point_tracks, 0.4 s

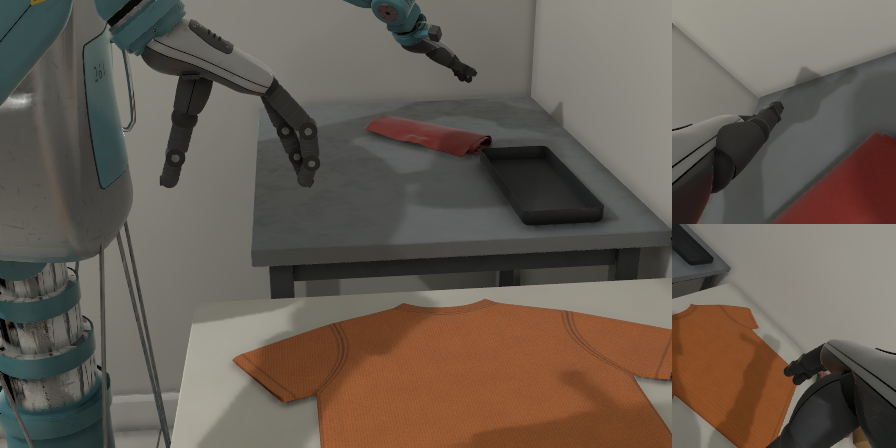R -87 -46 785, 3 92 38, 100 -5 6, 96, tips 15 -12 123, 21 106 124, 4 106 125. L 186 -235 1672, 3 92 38, -65 31 -70, 29, tips 58 -102 75, 26 -141 100, 4 -153 103. Base. Camera 1330, -3 -92 -38
0: (226.0, 32.7, 0.739)
1: (169.4, 173.4, 0.782)
2: (302.1, 167.0, 0.788)
3: (0.015, -0.012, 0.123)
4: (0.021, 0.106, 0.124)
5: (0.004, 0.106, 0.125)
10: (435.8, 32.6, 1.626)
11: (427.2, 100.0, 1.655)
12: (442.3, 94.4, 1.689)
13: (0.058, -0.102, 0.075)
14: (0.026, -0.141, 0.100)
15: (0.004, -0.153, 0.103)
base: (0.000, 0.000, 0.000)

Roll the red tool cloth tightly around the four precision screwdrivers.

10: (403.9, 60.8, 1.612)
11: (410.6, 127.4, 1.648)
12: (427.3, 116.5, 1.676)
13: (0.056, -0.104, 0.075)
14: (0.026, -0.145, 0.095)
15: (0.004, -0.153, 0.102)
